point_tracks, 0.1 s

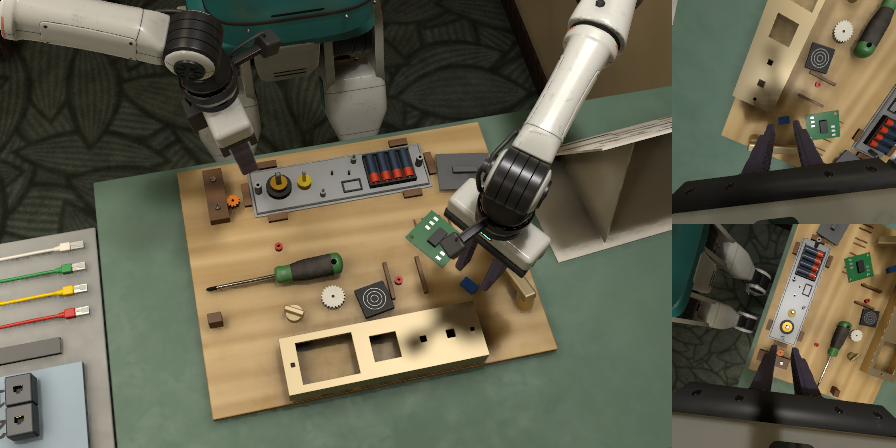R -131 -97 1124, 11 40 91, 40 82 -41, 26. L 199 67 1126, -2 44 90, -72 -62 29, 34. Base. Camera 1904, 3 -45 -89
0: (222.2, 109.7, 1.014)
1: (236.8, 142.0, 1.133)
2: (248.3, 167.2, 1.114)
10: (492.1, 233.3, 1.019)
11: (460.7, 257.8, 1.134)
12: (490.3, 282.2, 1.118)
base: (0.000, 0.000, 0.000)

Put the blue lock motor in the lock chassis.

0: (202.4, 109.1, 1.004)
1: (225.1, 140.7, 1.122)
2: (232.7, 167.3, 1.103)
10: (491.9, 233.3, 1.019)
11: (460.4, 258.1, 1.134)
12: (490.0, 282.4, 1.118)
